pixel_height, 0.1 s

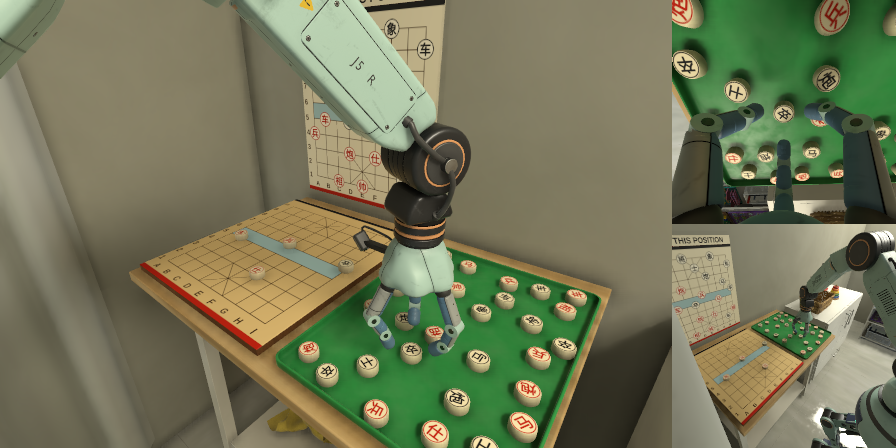R 91 365 410, 0 100 1, 96 0 29, 53, tips 0 -34 146, 30 18 147, -30 17 147. Base. Camera 413, -2 43 90, 100 4 0

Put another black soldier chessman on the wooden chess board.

R411334046500500500499t500502500i498499500m502499500
